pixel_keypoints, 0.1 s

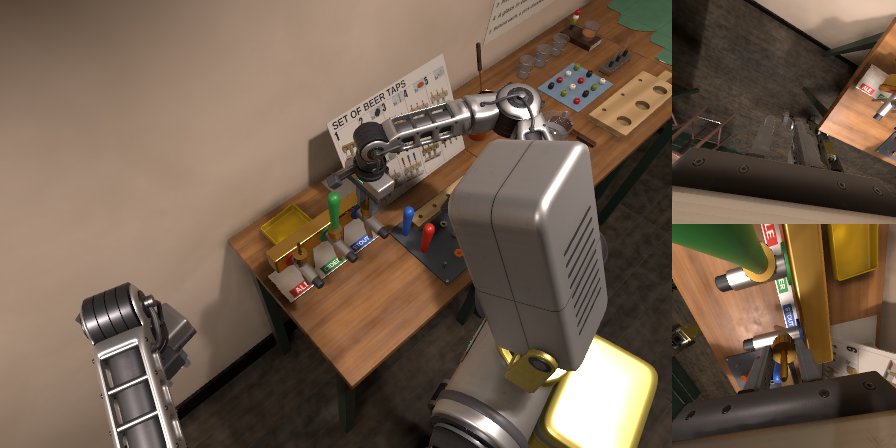R 74 -44 1081, 2 57 82, -63 -63 45, 31. L -248 223 703, 2 56 82, 59 -68 45, 26. Base. Camera 1052, -3 -57 -82

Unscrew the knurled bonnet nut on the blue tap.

R532420500533474507527467494 L309674500 B500500500
